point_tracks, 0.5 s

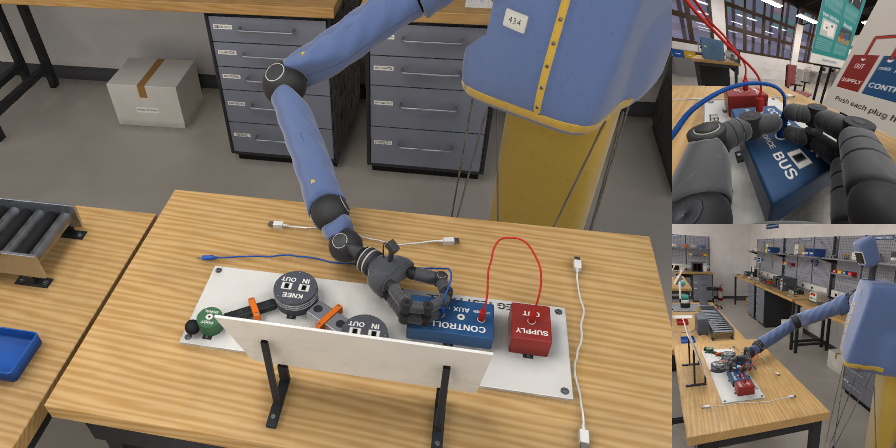R 213 168 1216, 73 45 -52, -69 46 -56, 1, tips 0 -14 159, 15 9 160, -15 10 161. Base. Camera 1028, -5 -73 -68
0: (394.9, 277.2, 1.278)
1: (444.6, 304.4, 1.222)
2: (438.5, 310.0, 1.210)
3: (0.000, -0.014, 0.159)
4: (0.015, 0.009, 0.160)
5: (-0.015, 0.010, 0.161)
base: (0.000, 0.000, 0.000)

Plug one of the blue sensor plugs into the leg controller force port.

0: (390.4, 272.7, 1.282)
1: (444.6, 295.4, 1.236)
2: (428.6, 309.9, 1.206)
3: (0.000, -0.028, 0.159)
4: (0.015, 0.027, 0.160)
5: (-0.015, 0.029, 0.160)
